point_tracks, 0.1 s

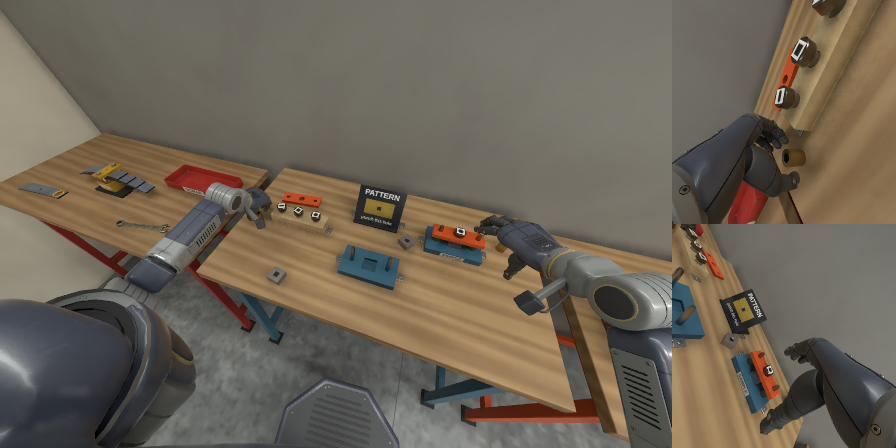R 363 62 518, 15 30 94, -31 -89 33, 96, tips 15 -12 123, 21 106 124, 4 106 125, -13 107 122, -28 104 102. L -281 -41 814, -34 42 84, -57 62 -54, 46, tips 15 -17 124, 21 -77 125, 4 -77 125, -12 -78 122, -28 -80 109. Base. Camera 620, 0 -66 -75
0: (527.3, 237.5, 0.405)
1: (507.1, 274.2, 0.499)
2: (479.6, 227.2, 0.537)
3: (0.015, -0.012, 0.123)
4: (0.021, 0.106, 0.124)
5: (0.004, 0.106, 0.125)
6: (-0.013, 0.107, 0.122)
7: (-0.028, 0.104, 0.102)
10: (259.1, 194.4, 0.713)
11: (250.2, 217.3, 0.797)
12: (263.9, 206.4, 0.832)
13: (0.015, -0.017, 0.124)
14: (0.021, -0.077, 0.125)
15: (0.004, -0.077, 0.125)
16: (-0.012, -0.078, 0.122)
17: (-0.028, -0.080, 0.109)
base: (0.000, 0.000, 0.000)

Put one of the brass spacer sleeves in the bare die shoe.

0: (527.4, 237.5, 0.405)
1: (507.2, 274.2, 0.499)
2: (479.7, 227.2, 0.537)
10: (260.1, 196.6, 0.720)
11: (251.2, 219.1, 0.803)
12: (264.8, 208.2, 0.839)
13: (0.015, -0.016, 0.124)
